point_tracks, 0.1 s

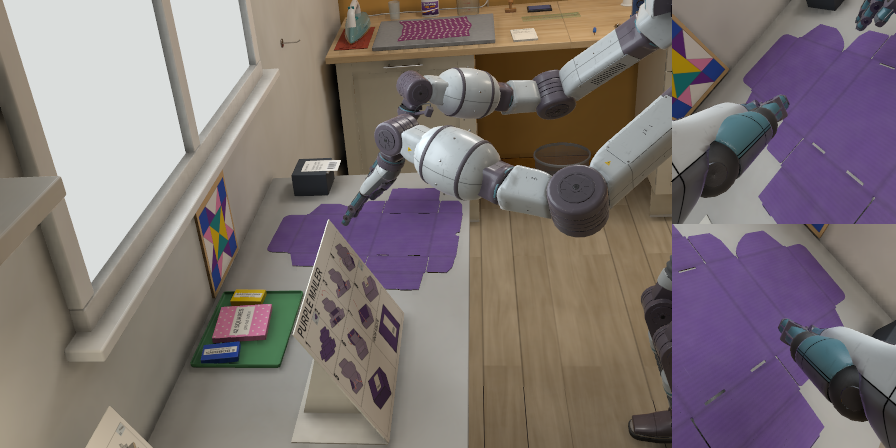R 217 -147 2335, 44 75 49, -88 47 7, 36, tips 73 128 92, 37 178 119, 6 190 126. L 142 -7 1996, 36 88 31, 78 -10 -62, 35, tips 72 -128 92, 38 -177 120, 6 -190 126. Base. Camera 1941, -11 -87 -48
0: (393.1, 139.2, 2.276)
1: (418.3, 167.9, 2.333)
2: (401.3, 177.0, 2.337)
3: (0.073, 0.128, 0.092)
4: (0.037, 0.178, 0.119)
5: (0.006, 0.190, 0.126)
10: (375.5, 176.6, 1.959)
11: (401.5, 218.8, 1.979)
12: (383.1, 221.2, 2.013)
13: (0.072, -0.128, 0.092)
14: (0.038, -0.177, 0.120)
15: (0.006, -0.190, 0.126)
base: (0.000, 0.000, 0.000)

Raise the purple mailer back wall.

0: (392.6, 144.1, 2.284)
1: (417.6, 172.6, 2.341)
2: (400.6, 181.6, 2.345)
4: (0.037, 0.178, 0.118)
10: (374.3, 196.7, 1.998)
11: (400.5, 237.9, 2.013)
12: (383.2, 240.1, 2.050)
14: (0.038, -0.177, 0.119)
